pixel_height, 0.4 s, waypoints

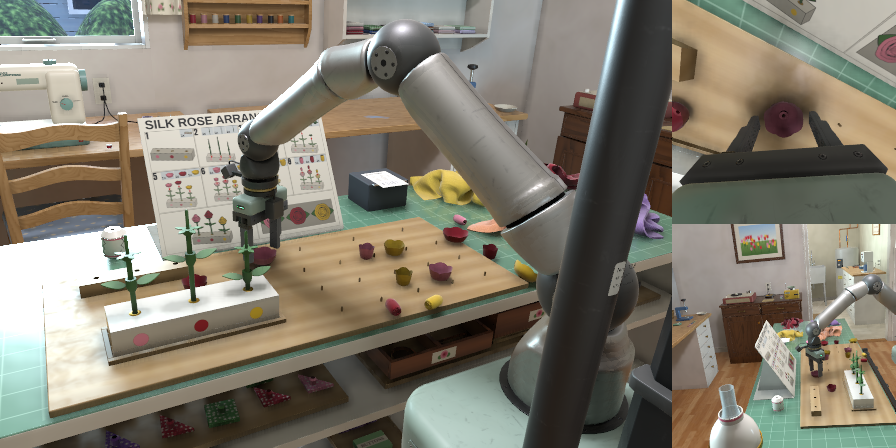R -134 483 1004, 0 100 0, 55 0 84, 71. Camera 526, 1 39 92, 100 -3 0

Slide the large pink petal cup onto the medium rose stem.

R261252034500500500494
